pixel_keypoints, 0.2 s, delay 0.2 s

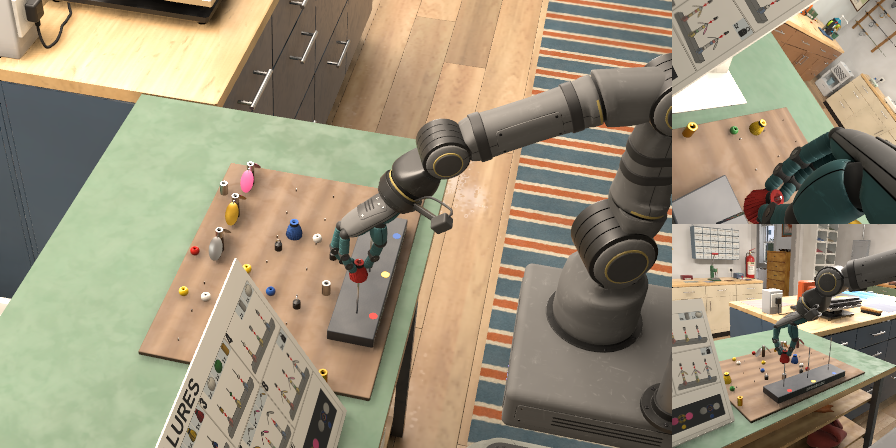R 33 54 1572, -2 74 68, -99 6 -10, 11, tips 13 27 105, 20 50 106, 5 51 105. Base. Camera 1232, 3 -74 -67

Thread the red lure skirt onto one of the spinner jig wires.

R525507526528596524514597525t501502499i500498499m500499499 B500500500
